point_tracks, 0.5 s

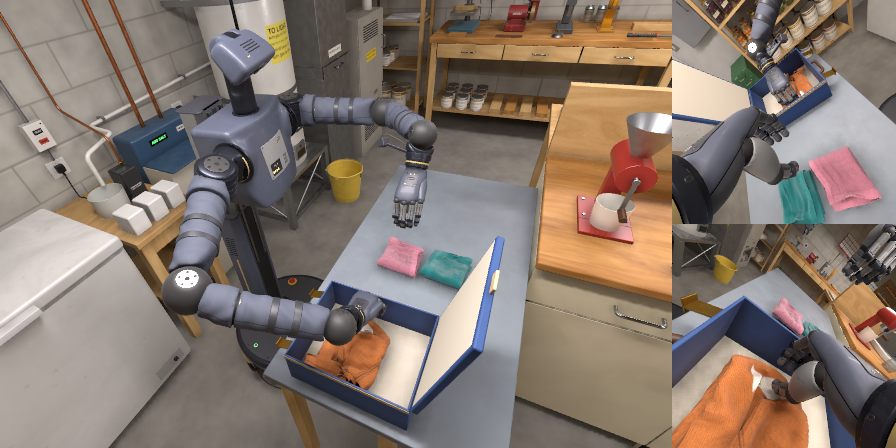R 73 249 925, 19 61 77, 42 -76 50, 23, tips 15 28 124, 21 66 125, 4 66 125, -13 66 122, -28 68 109. L 186 -23 955, 11 72 69, 41 -66 62, 42, tips 15 -18 124, 21 -75 126, 4 -75 125, -12 -75 122, -27 -78 109. Base. Camera 854, -9 -76 -64
0: (356.1, 296.2, 0.832)
1: (359.2, 323.5, 0.914)
2: (365.3, 309.1, 0.935)
3: (0.015, 0.028, 0.124)
4: (0.021, 0.066, 0.125)
5: (0.004, 0.066, 0.125)
6: (-0.013, 0.066, 0.122)
7: (-0.028, 0.068, 0.109)
10: (403.5, 180.0, 0.873)
11: (405.7, 207.7, 0.974)
12: (399.2, 222.2, 0.936)
13: (0.015, -0.018, 0.124)
14: (0.021, -0.075, 0.126)
15: (0.004, -0.075, 0.125)
16: (-0.012, -0.075, 0.122)
17: (-0.027, -0.078, 0.109)
base: (0.000, 0.000, 0.000)

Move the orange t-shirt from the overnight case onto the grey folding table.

0: (355.4, 286.8, 0.804)
1: (357.1, 318.2, 0.881)
2: (364.6, 303.0, 0.906)
3: (0.015, 0.026, 0.124)
4: (0.021, 0.068, 0.125)
5: (0.004, 0.067, 0.125)
6: (-0.013, 0.067, 0.122)
7: (-0.028, 0.069, 0.109)
10: (403.4, 179.9, 0.873)
11: (405.6, 207.6, 0.975)
12: (399.1, 222.1, 0.936)
13: (0.015, -0.019, 0.124)
17: (-0.027, -0.077, 0.109)
